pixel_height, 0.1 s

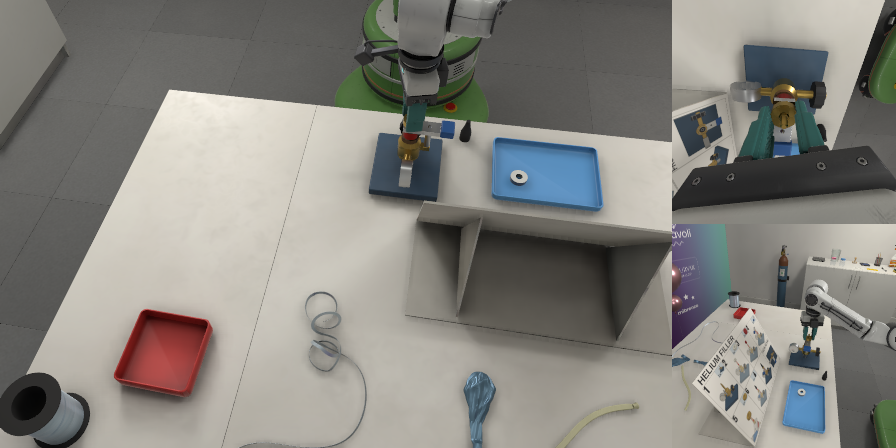R 114 686 682, 0 100 0, -8 0 100, 29. Base. Camera 829, -3 83 56, 100 3 0

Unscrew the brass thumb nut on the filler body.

R412116143500451500515
